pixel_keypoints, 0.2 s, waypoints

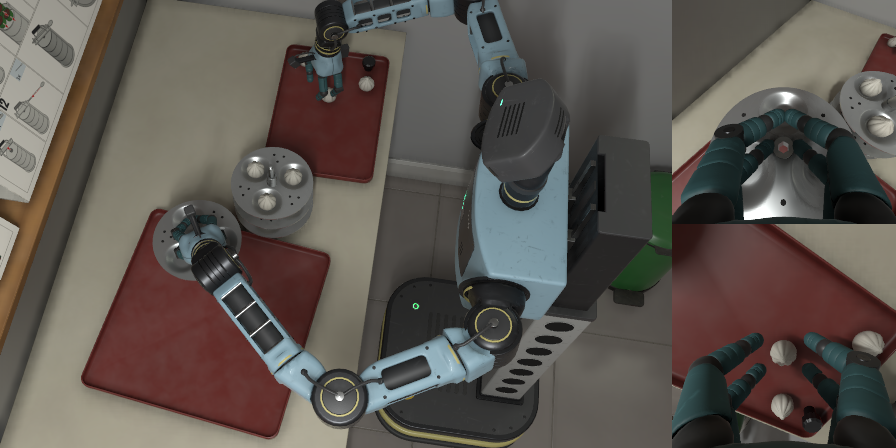R -33 -331 1921, -11 46 88, -38 -84 39, 39, tips 19 -28 131, 19 28 131, -19 27 131, -19 -27 131. L -280 11 1592, -33 -31 89, 90 -37 21, 0, tips 19 7 130, 19 -6 131, -19 -17 131, -19 17 131. Base. Camera 2390, 3 -44 -90

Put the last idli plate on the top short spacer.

R490242500491308499481275501t500500500i500500500m500500500r500500500 L385498496386464497376466498t500497499i500504498m500504499r500495498 B500500500
